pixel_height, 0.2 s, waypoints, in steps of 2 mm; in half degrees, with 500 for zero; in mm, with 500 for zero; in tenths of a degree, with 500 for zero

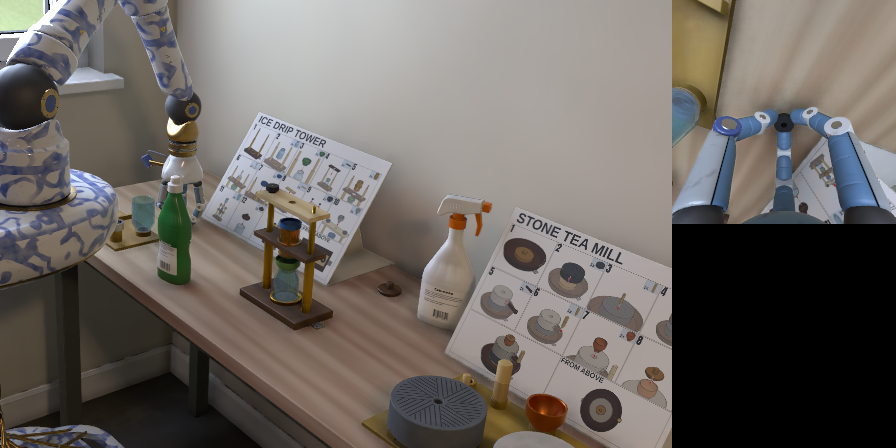R -277 728 1763, 0 100 -1, 80 0 60, 18, tips 0 -17 147, 15 9 147, -15 9 146. Base. Camera 1441, 3 37 93, 100 -8 0

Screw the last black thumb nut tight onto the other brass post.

R181217357500500500484t500515492i481489488m518489489 B500500500
